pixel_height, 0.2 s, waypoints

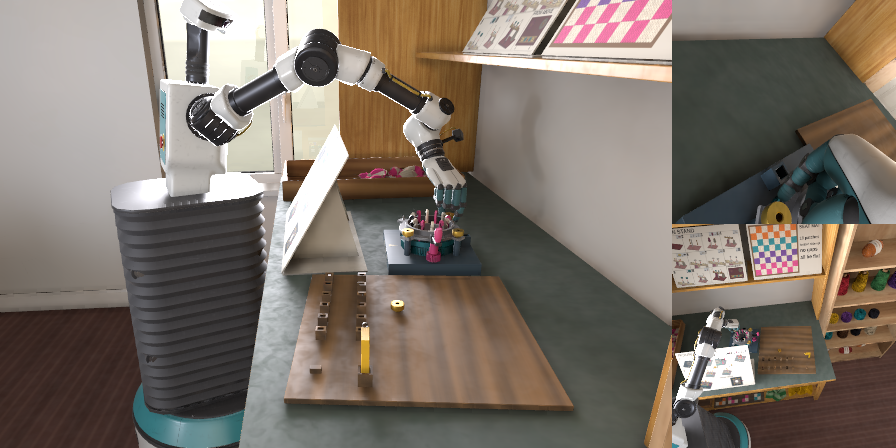R 269 386 1120, 0 100 0, 46 0 -89, 20, tips 15 23 124, 15 71 125, 6 44 73, -10 41 64, -22 39 57. Base. Camera 477, -1 34 94, 100 2 0

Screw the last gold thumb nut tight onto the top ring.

R448212091500500500499t500500500i500499500m500500501r500500502l500500502 B500500500
